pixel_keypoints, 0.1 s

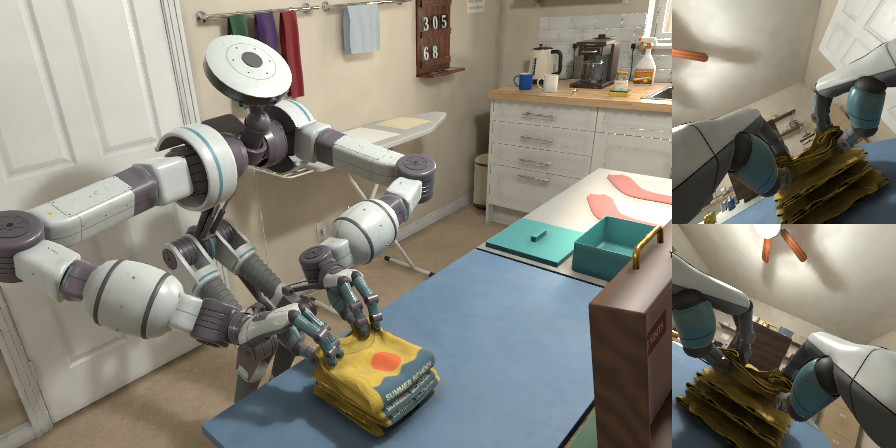R -13 246 948, 79 60 -15, 41 -68 -61, 8, tips 22 43 153, 30 71 155, 6 72 154. L 58 207 1020, 42 77 -49, -22 61 76, 5, tips 21 -45 152, 30 -68 155, 6 -71 154. Base. Camera 1485, -7 -92 -39

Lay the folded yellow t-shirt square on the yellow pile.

R444633498487707508499682488t500485501i500517499m500516500 L503579498524661510533642485t500518500i499481500m500485501 B500500500
